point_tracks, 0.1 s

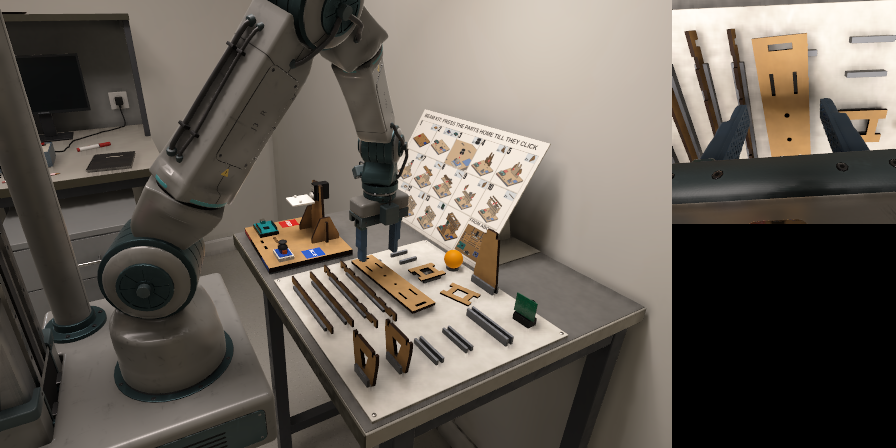R 86 54 907, 1 90 43, 87 -22 44, 66. Base. Camera 1370, -1 -90 -43
0: (378.6, 195.0, 0.855)
1: (359.2, 254.4, 0.888)
2: (393.8, 244.0, 0.926)
base: (0.000, 0.000, 0.000)

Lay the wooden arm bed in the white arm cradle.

0: (383.4, 203.5, 0.848)
1: (363.9, 263.2, 0.881)
2: (398.4, 252.1, 0.919)
